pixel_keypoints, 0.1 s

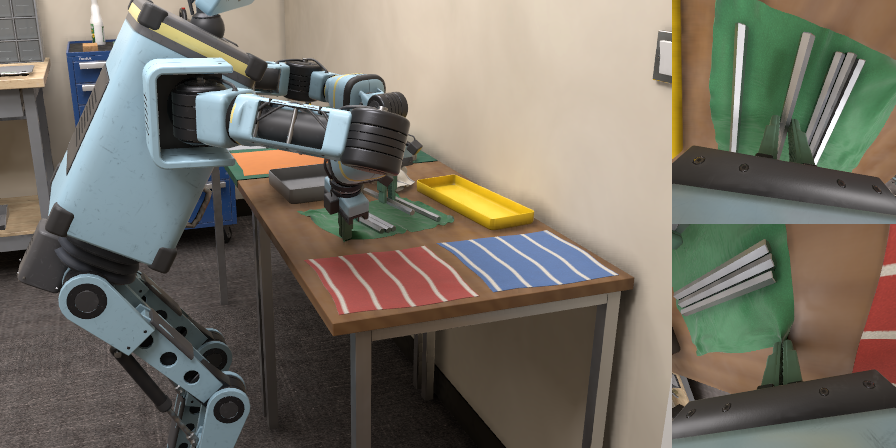R 20 17 1671, -1 74 67, 46 60 -66, 2. L 119 -64 1818, 2 94 33, -87 18 -46, 14. Base. Camera 1381, -1 -94 -34

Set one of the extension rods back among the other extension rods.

R509446500507507499510514501 L540385493536462495543459491 B500500500
